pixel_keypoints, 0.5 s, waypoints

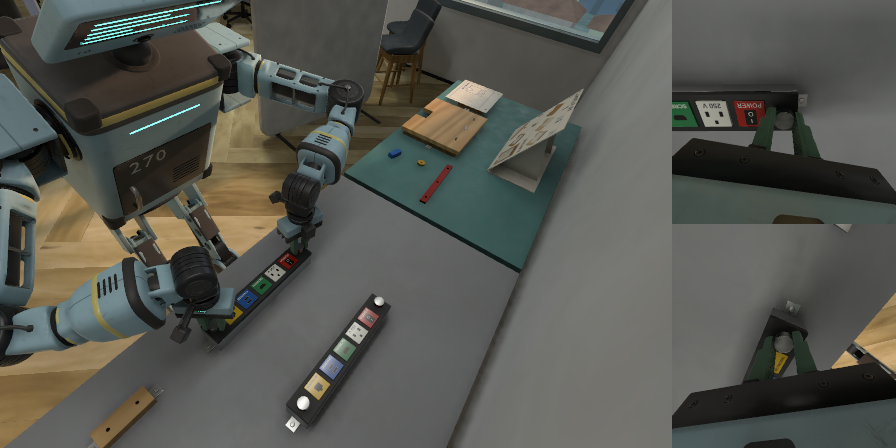R -273 223 754, -10 66 74, -99 -5 -9, 24. L -100 62 925, -10 67 73, 76 -42 49, 24. Base. Camera 805, 10 -67 -74

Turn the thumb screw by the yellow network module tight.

R368608500380653492376643509 L464487500466533488459531512 B500500500
